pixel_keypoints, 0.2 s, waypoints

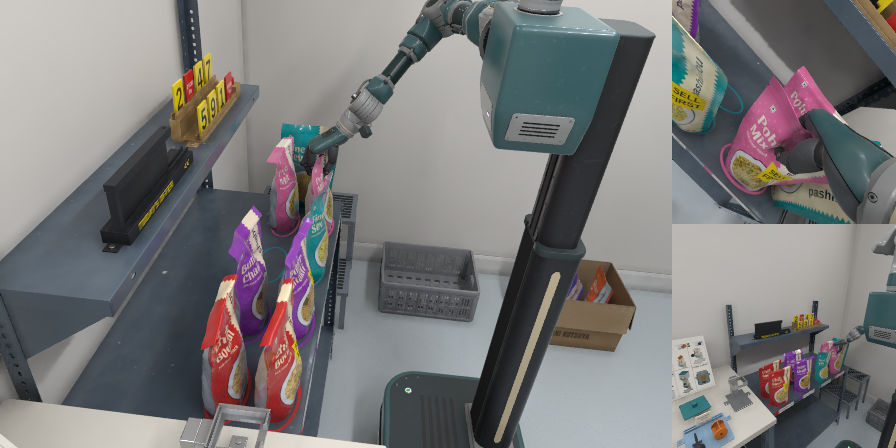R -43 -134 1448, -10 83 54, -98 1 -20, 3, tips 19 45 122, 22 64 128, 4 62 126, -12 65 121, -30 93 108. Base. Camera 850, 5 -83 -55

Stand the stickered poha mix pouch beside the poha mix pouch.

R488367501487427500482427501t500513495i499490497m500497499r500500501l500501500 B500499500
